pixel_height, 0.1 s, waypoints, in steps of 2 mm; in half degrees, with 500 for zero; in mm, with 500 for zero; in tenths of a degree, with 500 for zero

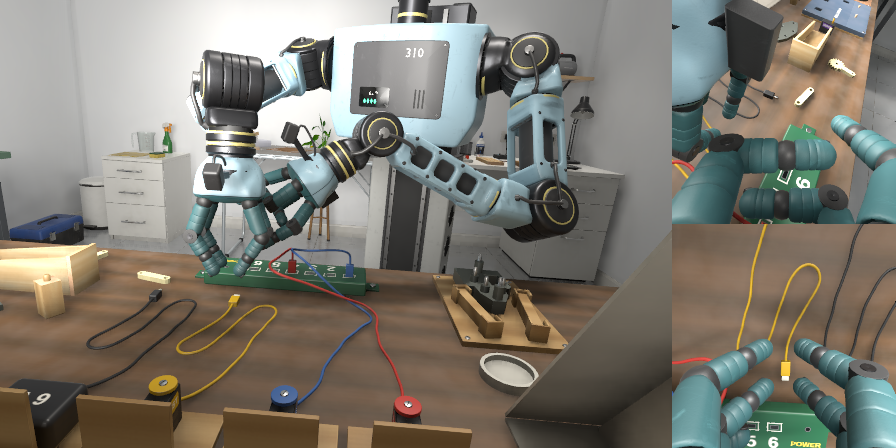R -125 197 486, 1 99 -12, -100 0 -3, 16, tips 19 -16 131, 19 16 131, -19 16 131, -19 -17 131. L -110 163 577, -79 58 -19, -35 -16 92, 8, tips 19 45 131, 19 20 93, -19 -45 131, -19 -20 93. Base. Camera 1002, 2 27 96, 100 -6 0

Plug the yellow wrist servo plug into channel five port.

R226287385501503501499t500501500i500500500m500500499r500500500 L233244399502497501501i500500500m500500500r500500501 B500500500
